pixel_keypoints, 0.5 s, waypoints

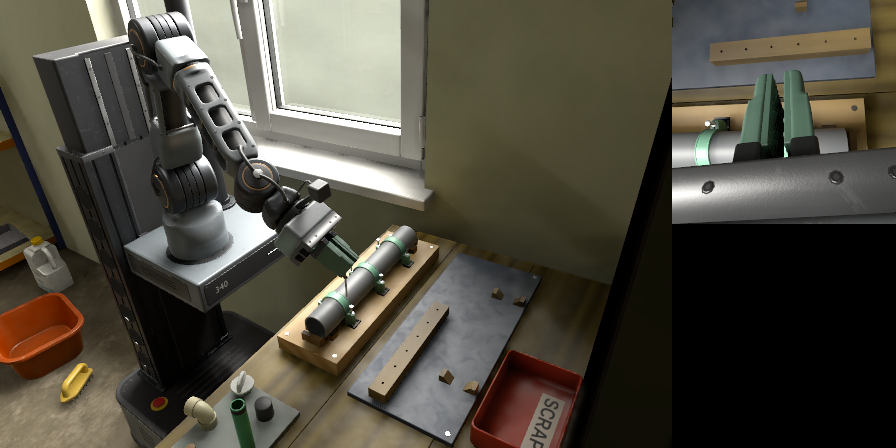R 14 61 790, 76 65 -8, -49 48 -72, 6. Base. Camera 612, -7 -85 -51

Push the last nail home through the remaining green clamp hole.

R441460563497524562491533568 B500500500
